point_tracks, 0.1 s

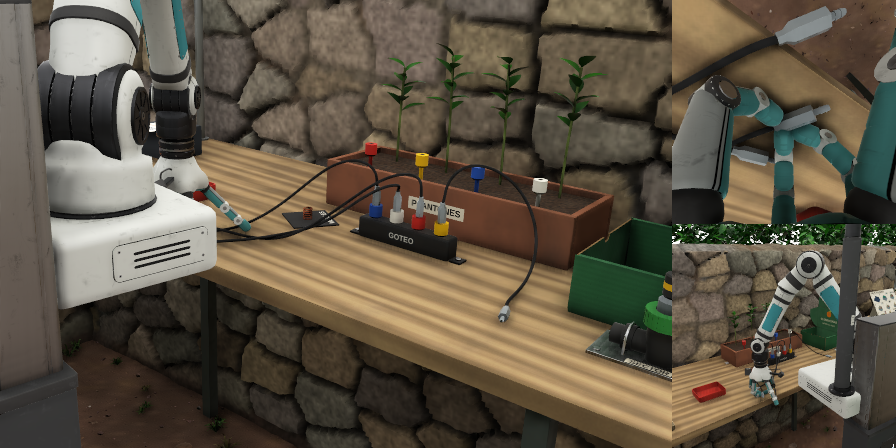R -280 22 1368, -4 95 32, -52 -29 80, 10, tips 0 -15 132, 113 -37 129, 9 12 132, -5 6 132, -113 -37 129. Base. Camera 476, 4 -94 -33
0: (176.5, 170.4, 1.330)
1: (181.4, 237.9, 1.357)
2: (175.5, 232.8, 1.380)
3: (0.000, -0.015, 0.132)
4: (0.113, -0.037, 0.129)
5: (0.009, 0.012, 0.132)
6: (-0.005, 0.006, 0.132)
7: (-0.113, -0.037, 0.129)
base: (0.000, 0.000, 0.000)

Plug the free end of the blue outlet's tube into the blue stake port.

0: (176.5, 171.2, 1.330)
1: (180.3, 237.8, 1.360)
2: (176.4, 234.4, 1.376)
3: (0.000, -0.007, 0.126)
4: (0.110, -0.036, 0.132)
5: (0.004, 0.006, 0.127)
6: (-0.001, 0.001, 0.127)
7: (-0.109, -0.035, 0.132)
